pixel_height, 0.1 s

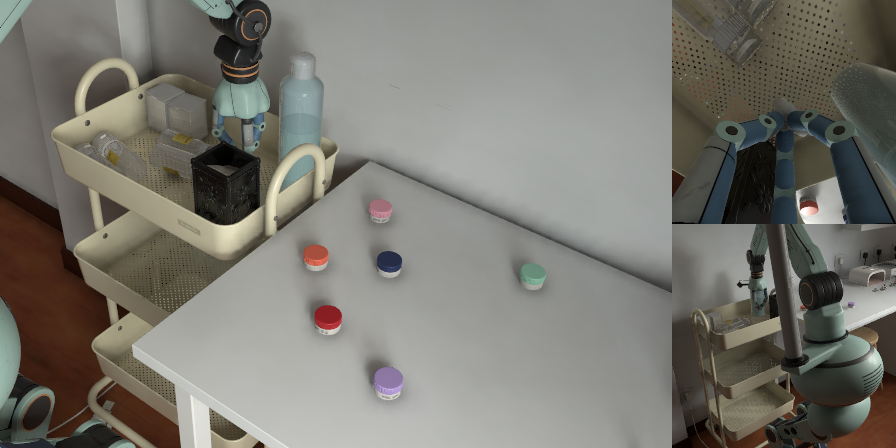R -120 759 1149, -1 100 0, 99 1 -17, 5, tips 0 -8 147, 9 7 147, -10 7 147. Base. Camera 821, 4 62 78, 100 -6 0

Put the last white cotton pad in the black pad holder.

R239124124500512500495t500510495i488492493m511492493
